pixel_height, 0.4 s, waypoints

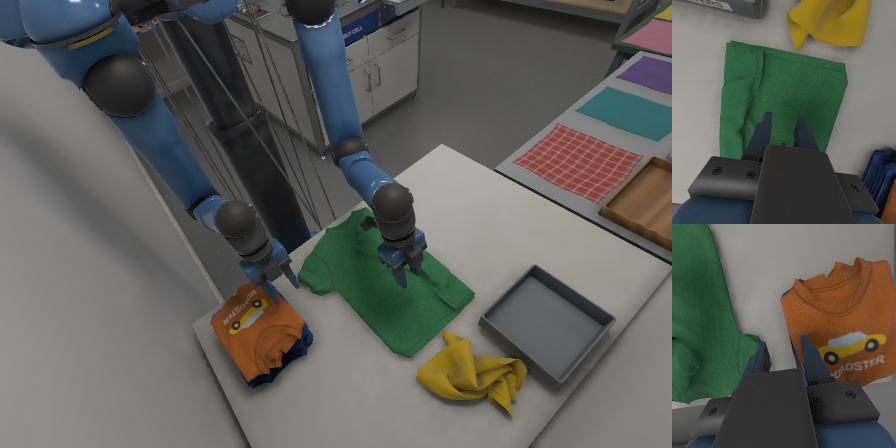R -230 665 345, 17 96 -21, -79 1 -62, 46. L 58 684 367, 13 98 -16, -79 0 -62, 34. Base. Camera 796, -13 78 61, 99 16 0

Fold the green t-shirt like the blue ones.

R287283129502500501500 L406289107503500501500 B500500500
